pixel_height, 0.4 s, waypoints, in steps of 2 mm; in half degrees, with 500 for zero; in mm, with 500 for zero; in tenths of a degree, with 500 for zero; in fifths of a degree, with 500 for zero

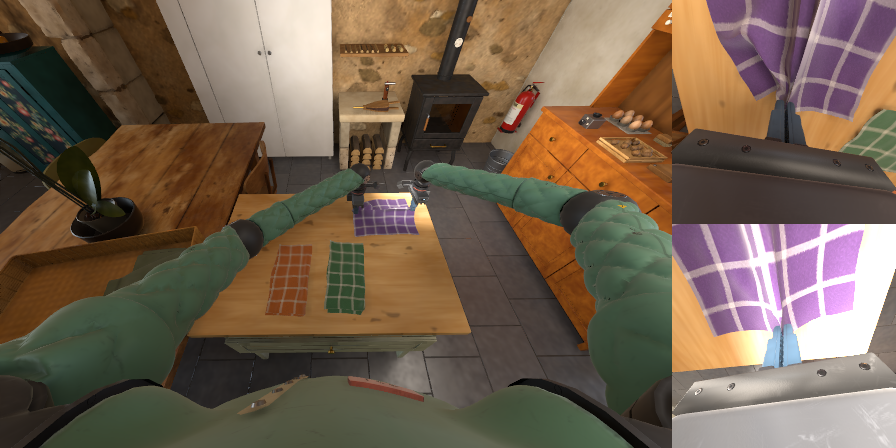R 355 783 740, 1 100 0, -11 0 99, 2. L 89 784 724, 0 100 0, 3 0 -100, 2. Base. Head 0 50. Camera 1608, 0 77 63, 100 0 0

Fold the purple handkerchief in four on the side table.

R417199446499505500498 L356202446499497500498 B500500500
